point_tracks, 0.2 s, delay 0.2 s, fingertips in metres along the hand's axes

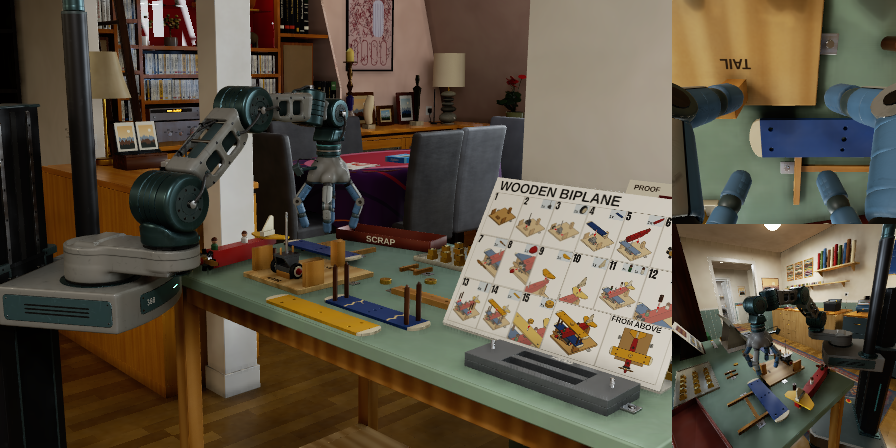R -17 -6 1876, 0 98 19, 6 -19 98, 95, tips 0 -57 158, 57 0 157, 0 57 157, -57 0 158. Base. Camera 470, 0 -98 -20
0: (327.8, 171.2, 1.854)
1: (326.3, 225.0, 1.820)
2: (329.4, 216.1, 1.933)
3 thumb: (0.000, -0.057, 0.158)
4 index: (0.057, 0.000, 0.157)
5 middle: (0.000, 0.057, 0.157)
6 ring: (-0.057, 0.000, 0.158)
base: (0.000, 0.000, 0.000)

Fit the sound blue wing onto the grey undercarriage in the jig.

0: (319.8, 183.0, 1.942)
1: (318.2, 234.5, 1.909)
2: (321.7, 225.2, 2.023)
4 index: (0.058, 0.000, 0.157)
5 middle: (0.000, 0.058, 0.157)
base: (0.000, 0.000, -0.001)
